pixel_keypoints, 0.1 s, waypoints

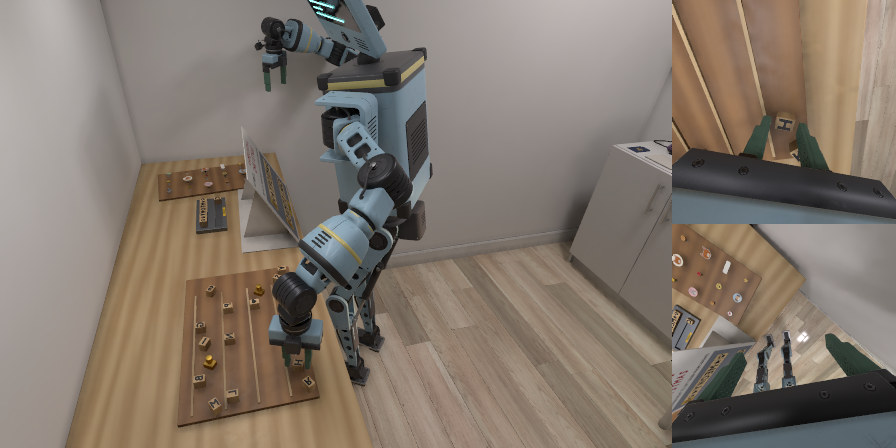R -240 -558 1707, -2 83 56, 40 -50 77, 110. L -88 315 980, -2 83 56, 99 9 -10, 36. Base. Camera 849, 2 -83 -56

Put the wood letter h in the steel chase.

R438244500 L459650505473707504449703504 B500500500
